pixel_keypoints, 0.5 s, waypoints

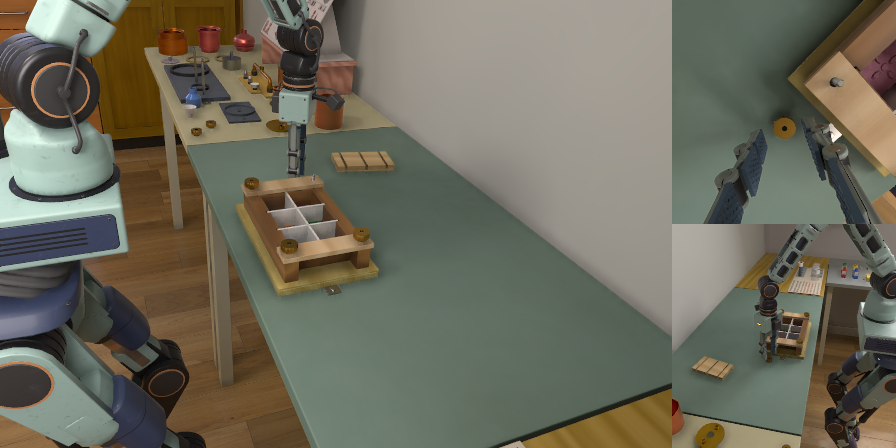R -85 -115 1172, -6 86 51, -14 50 -85, 43. Base. Camera 564, 6 -86 -51

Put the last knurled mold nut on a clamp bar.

R460359513462428512456446512 B500500500
